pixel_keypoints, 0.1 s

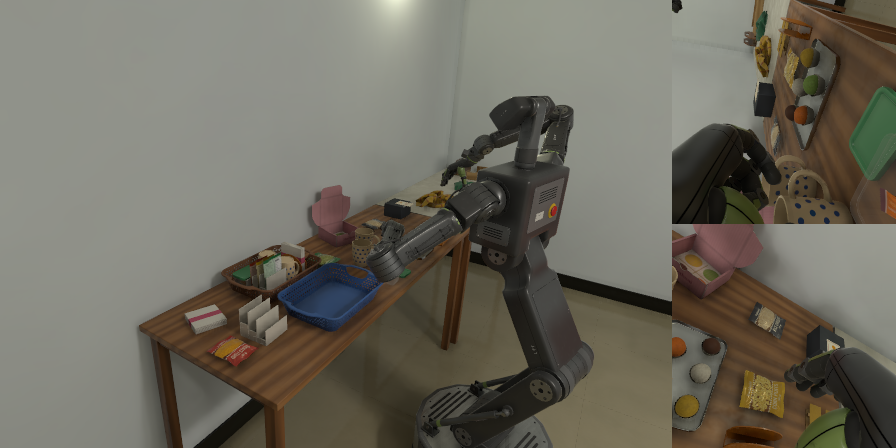R 512 -162 1880, -2 93 36, -66 -28 70, 96, tips 15 -12 123, 21 106 124, 4 106 125, -13 107 122, -28 104 102. L 188 94 1708, -43 52 74, -63 41 -66, 20, tips 16 -22 106, 17 -71 108, 6 -44 74, -10 -40 66, -21 -39 59. Base. Camera 830, 2 -93 -36

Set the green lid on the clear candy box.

R620402500628447500605438500 L564499517549534507555527513t500500500i500500500m500500499r500500500l500500500 B500500500
